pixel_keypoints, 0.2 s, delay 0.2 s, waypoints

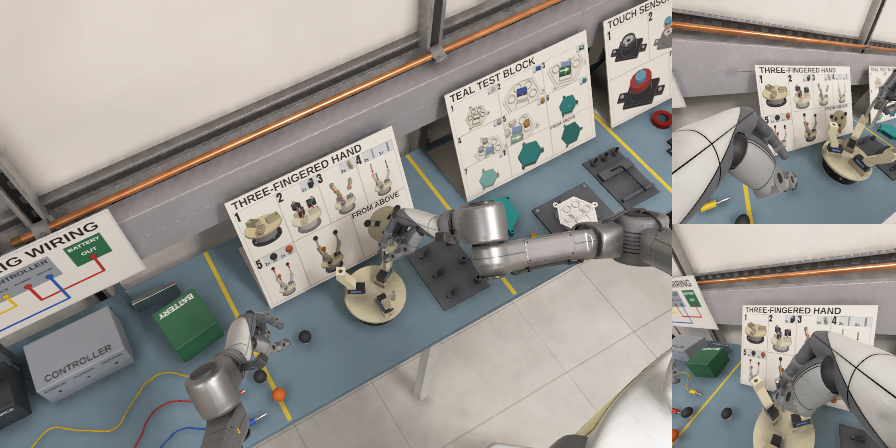R 103 60 1330, -52 69 50, -51 -72 47, 0, tips 17 41 134, 17 60 135, 7 49 68, -12 46 60. L -111 221 1291, 63 18 75, 37 78 -50, 10, tips 15 -32 134, 16 -70 136, 7 -46 80, -11 -43 71. Camera 1407, -5 -52 -85

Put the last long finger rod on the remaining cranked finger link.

R540473489514546485508537485t501512496i502489496m500500500r500500500 L400658500447674499441651501t500500500i500500500m500500499r500500500
